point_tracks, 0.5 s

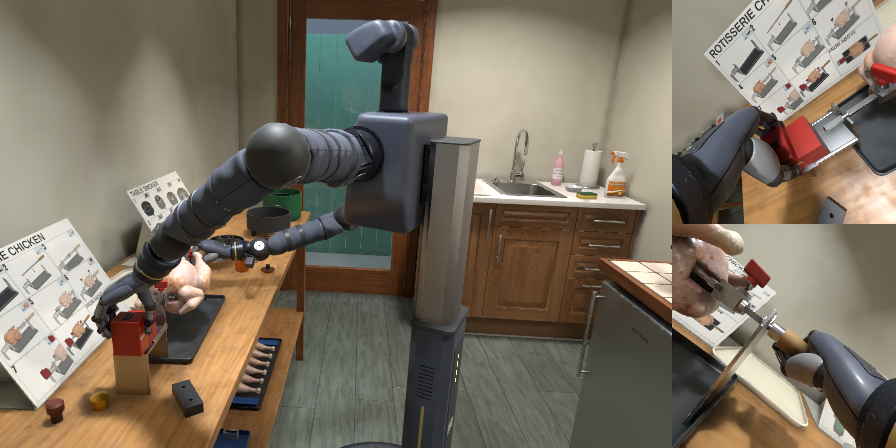R -451 130 1440, -78 62 3, -59 -72 -36, 0, tips 48 81 83, 20 39 66, 6 37 65, -9 35 64, -20 32 58. L -409 206 949, -2 95 31, 100 4 -4, 50, tips 15 -14 124, 21 -79 125, 4 -79 125, -12 -78 121, -28 -75 109. Base. Camera 613, 4 -96 -27
0: (216.9, 241.4, 1.437)
1: (188.5, 268.2, 1.444)
2: (183.8, 263.7, 1.437)
3: (0.048, 0.081, 0.083)
4: (0.020, 0.039, 0.066)
5: (0.006, 0.037, 0.065)
6: (-0.009, 0.035, 0.064)
7: (-0.020, 0.032, 0.058)
10: (123.1, 271.1, 0.912)
11: (147.2, 327.3, 0.947)
12: (113.0, 325.7, 0.950)
13: (0.015, -0.014, 0.124)
14: (0.021, -0.079, 0.125)
15: (0.004, -0.079, 0.125)
16: (-0.012, -0.078, 0.121)
17: (-0.028, -0.075, 0.109)
base: (0.000, 0.000, 0.000)

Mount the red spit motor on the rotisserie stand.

0: (217.8, 240.7, 1.439)
1: (189.0, 267.6, 1.443)
2: (184.4, 263.0, 1.436)
3: (0.046, 0.087, 0.076)
4: (0.021, 0.040, 0.060)
5: (0.008, 0.040, 0.060)
6: (-0.010, 0.039, 0.062)
7: (-0.019, 0.035, 0.056)
10: (125.2, 269.0, 0.921)
11: (145.6, 324.5, 0.957)
12: (118.7, 323.3, 0.959)
13: (0.016, -0.055, 0.111)
14: (0.020, -0.055, 0.120)
15: (0.004, -0.065, 0.122)
16: (-0.012, -0.072, 0.120)
base: (0.000, 0.000, -0.001)
